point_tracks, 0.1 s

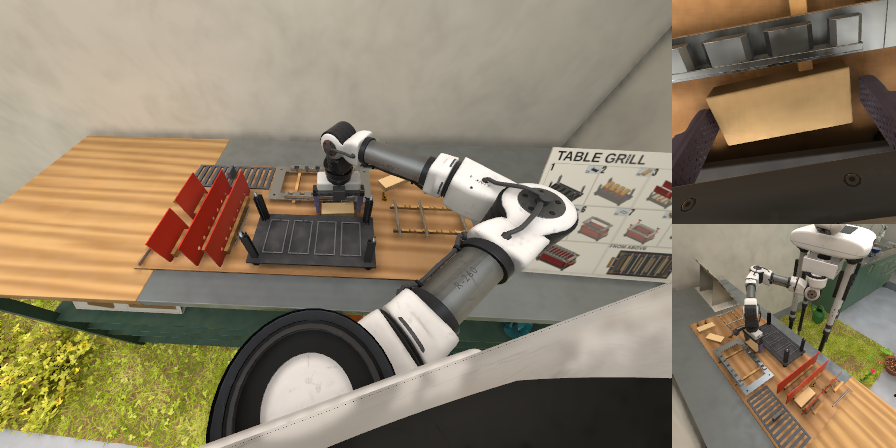R 7 -48 672, 0 60 80, 100 -1 1, 110. Base. Head -16 53. Camera 536, 0 -60 -80
0: (337.7, 176.0, 0.577)
1: (315.7, 207.1, 0.672)
2: (358.9, 206.6, 0.673)
base: (0.000, 0.000, 0.000)
head: (-0.280, 0.921)

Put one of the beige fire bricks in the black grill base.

0: (337.5, 176.0, 0.577)
1: (319.0, 207.1, 0.672)
2: (355.3, 206.6, 0.674)
head: (-0.278, 0.920)
